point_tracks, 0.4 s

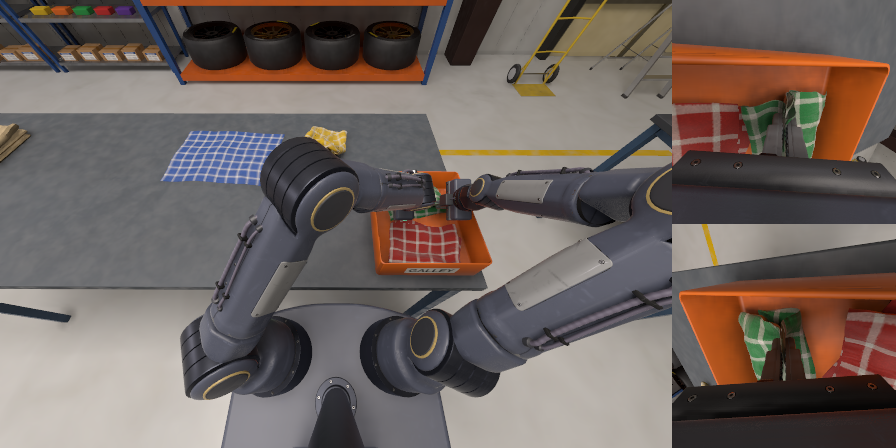R 335 -63 718, -5 3 100, -1 100 -3, 3. L 191 -63 718, 5 3 100, 0 -100 3, 4. Base. Head 0 58. Camera 1452, 0 -53 -85
0: (462.8, 198.1, 0.599)
1: (439.5, 199.8, 0.719)
2: (439.6, 207.1, 0.718)
10: (404.3, 198.0, 0.598)
11: (394.5, 199.7, 0.719)
12: (394.6, 207.1, 0.718)
base: (0.000, 0.000, 0.000)
head: (-0.001, 1.011)

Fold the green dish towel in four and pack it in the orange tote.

0: (462.9, 208.2, 0.599)
1: (439.6, 208.6, 0.719)
2: (439.7, 215.1, 0.719)
10: (404.2, 208.1, 0.599)
11: (394.4, 208.8, 0.720)
12: (394.5, 215.0, 0.719)
